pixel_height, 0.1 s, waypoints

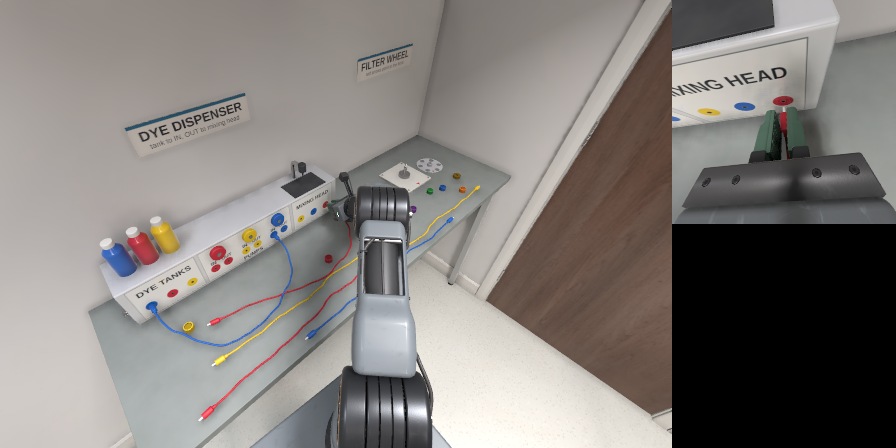R -9 685 792, -58 52 63, 73 0 68, 11. Base. Camera 747, 0 70 72, 100 0 0

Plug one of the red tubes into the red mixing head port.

R331205061500500500489 B500500500
